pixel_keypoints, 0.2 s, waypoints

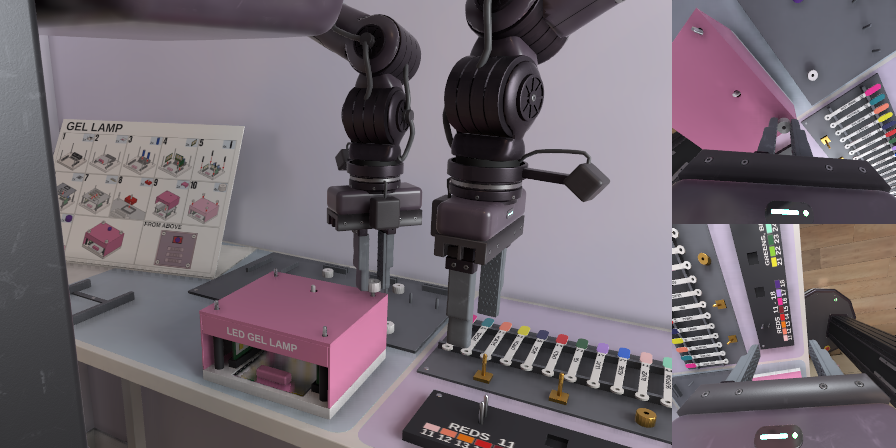R 134 90 552, -1 96 27, -55 22 -81, 70. L 47 71 738, 0 97 24, 95 -7 29, 18. Base. Camera 375, 1 -96 -27

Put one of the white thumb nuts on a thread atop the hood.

R646457498652614499620664500 L537451501543585499528588506 B500500500
